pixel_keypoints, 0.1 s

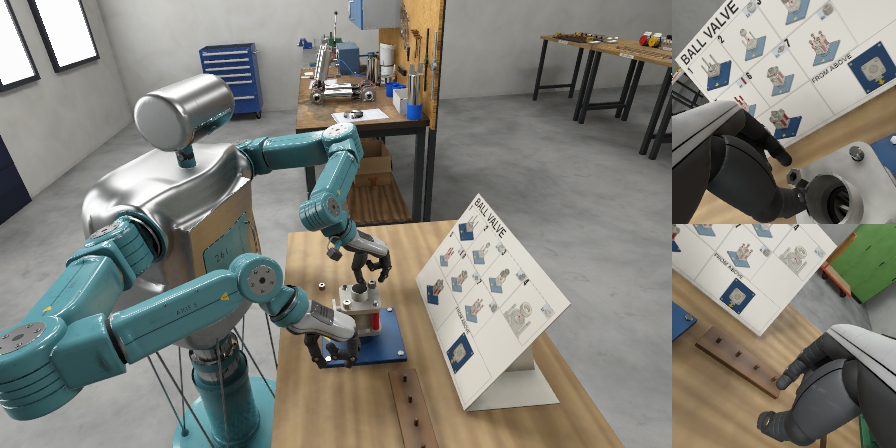R -2 234 693, 6 86 51, 100 -3 -7, 16, tips 15 25 124, 15 69 125, 6 43 74. L 84 129 943, 6 86 51, -95 20 -24, 16, tips 15 -25 124, 15 -69 125, 6 -43 74. Base. Camera 740, -5 -86 -51

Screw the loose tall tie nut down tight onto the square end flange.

R494624500487703500511703500t500500500i500499500m500500500 L534519501526586500543580502t500500501i500500500m500500500 B500500500
